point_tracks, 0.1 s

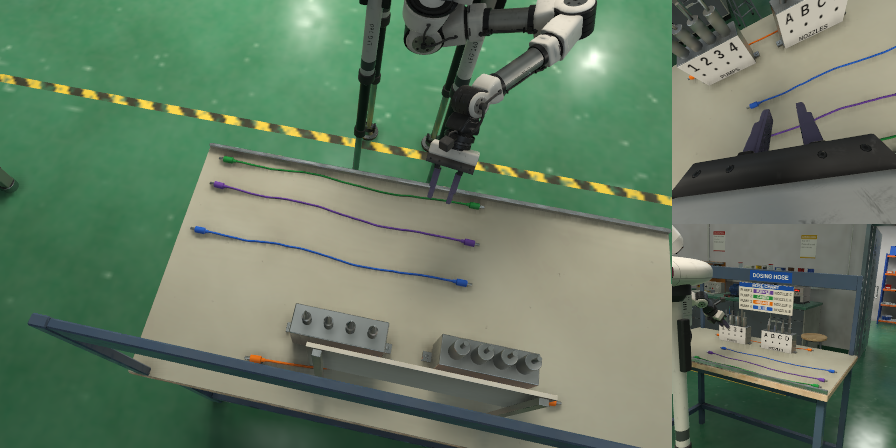R 247 -67 1233, -23 91 34, -93 -32 21, 34. Base. Camera 2149, 1 -41 -91
0: (455.2, 145.9, 1.193)
1: (450.5, 198.1, 1.227)
2: (428.3, 191.2, 1.239)
base: (0.000, 0.000, 0.000)

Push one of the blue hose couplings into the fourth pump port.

0: (450.2, 152.4, 1.196)
1: (451.6, 203.9, 1.232)
2: (428.7, 200.0, 1.239)
